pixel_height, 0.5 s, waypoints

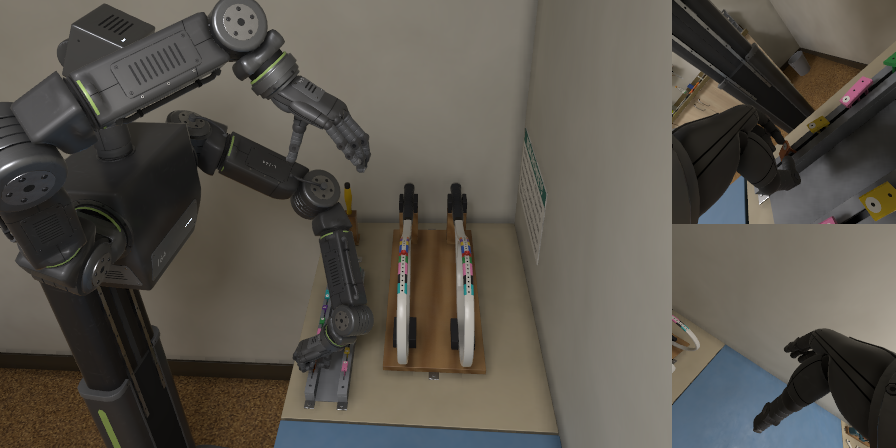R -42 375 719, 0 100 0, 98 0 -22, 81, tips 13 -10 103, 18 89 104, 3 90 105, -11 90 102, -24 88 86. L -138 1061 977, -6 100 1, 99 6 -14, 10, tips 14 -23 90, 15 -55 91, 5 -36 62, -9 -34 55, -18 -33 50. Base. Camera 1097, -4 56 83, 100 8 0

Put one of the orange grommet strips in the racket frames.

R326156722 L312367036500500500493t500495501i500505501m500499500r500500500l500500500 B501500500
